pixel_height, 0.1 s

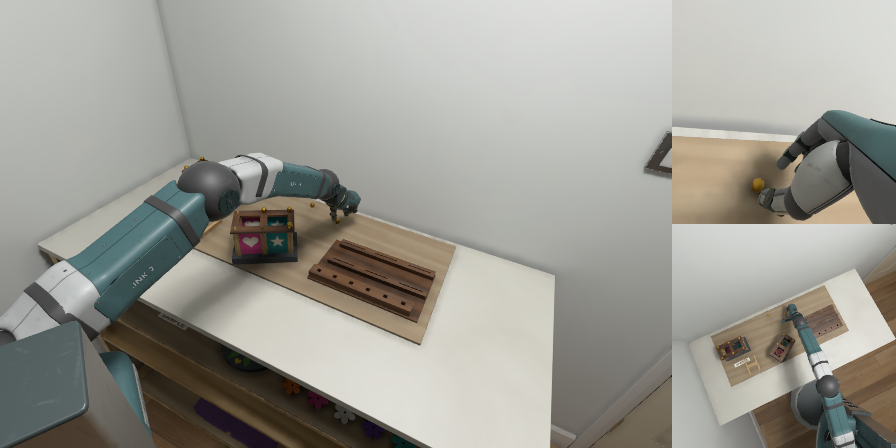R 45 673 904, -18 94 29, 86 0 52, 16, tips 15 25 125, 15 68 126, 7 44 75. Base. Camera 724, 3 62 79, 100 -4 0

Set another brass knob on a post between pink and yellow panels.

R339214048500500500500t500500500i500500500m500500500 B500500500
